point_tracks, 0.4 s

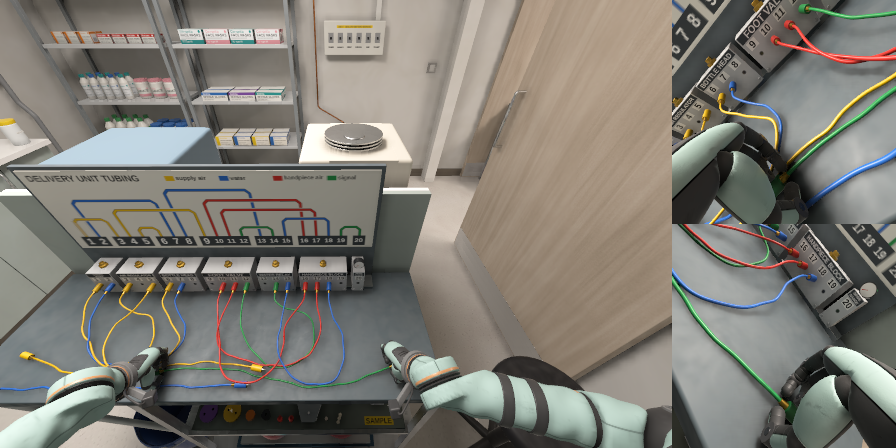R 129 343 591, 0 77 64, -32 -60 73, 6, tips 14 26 90, 15 53 91, 6 36 62. L -405 350 580, 0 77 64, 17 63 -76, 7, tips 15 -26 91, 15 -53 91, 6 -36 62. Base. Head 0 38. Camera 641, 0 -77 -64
0: (397.2, 343.8, 0.514)
1: (391.8, 372.8, 0.581)
2: (386.5, 361.4, 0.600)
3: (0.014, 0.026, 0.090)
4: (0.015, 0.053, 0.091)
5: (0.006, 0.036, 0.062)
10: (135.3, 349.8, 0.504)
11: (159.8, 378.8, 0.570)
12: (163.9, 366.5, 0.590)
13: (0.015, -0.026, 0.091)
14: (0.015, -0.053, 0.091)
15: (0.006, -0.036, 0.062)
base: (0.000, 0.000, 0.000)
head: (0.000, 0.662)

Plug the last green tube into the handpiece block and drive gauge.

0: (397.2, 343.8, 0.514)
1: (391.2, 371.4, 0.583)
2: (387.1, 362.7, 0.598)
3: (0.014, 0.031, 0.090)
4: (0.015, 0.049, 0.091)
10: (135.3, 349.8, 0.504)
11: (160.3, 377.3, 0.573)
12: (163.4, 368.0, 0.588)
13: (0.015, -0.031, 0.090)
14: (0.016, -0.048, 0.091)
15: (0.006, -0.037, 0.062)
head: (-0.001, 0.660)
